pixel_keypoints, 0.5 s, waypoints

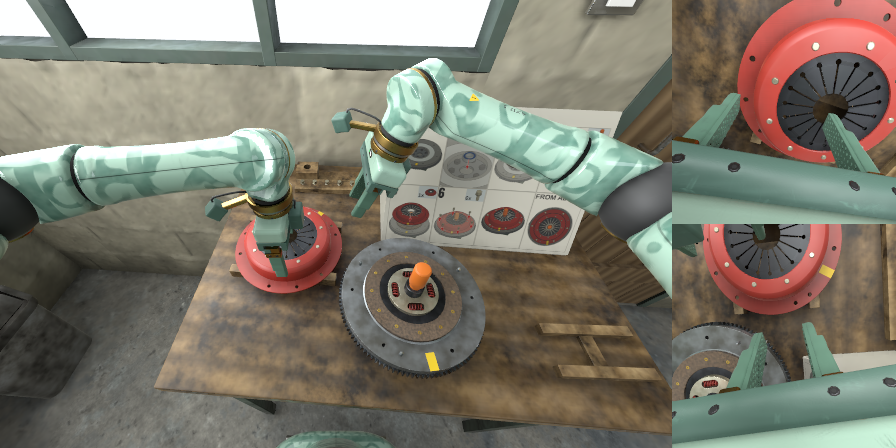R 41 -42 508, -34 61 71, -3 -77 64, 40. L -99 47 517, 1 64 77, -1 -77 64, 90. Base. Head 0 50. Camera 516, 0 -64 -77

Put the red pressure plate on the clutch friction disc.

R551389500 L439499579 B500500500
